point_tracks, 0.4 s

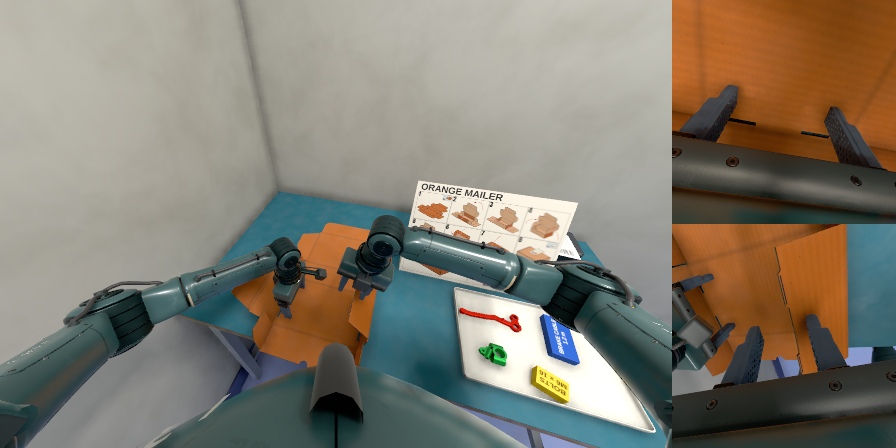R 41 163 554, -25 68 69, 93 37 -3, 45. L -122 225 669, 0 74 67, -28 64 -71, 90. Base. Head 0 42. Camera 629, 0 -74 -67
0: (368.4, 262.0, 0.470)
1: (339.2, 284.1, 0.555)
2: (363.6, 294.0, 0.553)
10: (288.6, 274.4, 0.589)
11: (286.0, 315.4, 0.630)
12: (301.3, 282.9, 0.709)
base: (0.000, 0.000, 0.000)
head: (0.000, 0.732)

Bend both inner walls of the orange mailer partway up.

0: (397.6, 266.3, 0.456)
1: (368.0, 290.9, 0.542)
2: (394.2, 299.7, 0.535)
10: (289.0, 276.0, 0.594)
11: (286.4, 316.7, 0.634)
12: (301.5, 284.2, 0.713)
head: (0.003, 0.731)
